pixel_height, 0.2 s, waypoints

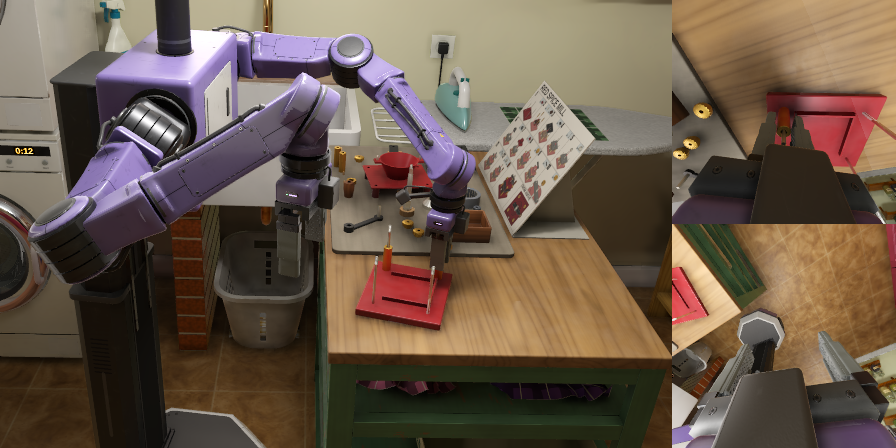R -23 543 918, 0 100 0, -31 0 -95, 94. L 248 789 1312, 0 100 0, -42 0 -91, 24. Base. Camera 851, 2 48 88, 100 -4 0

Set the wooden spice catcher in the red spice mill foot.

R302248309 L438257067500500500508 B500500500
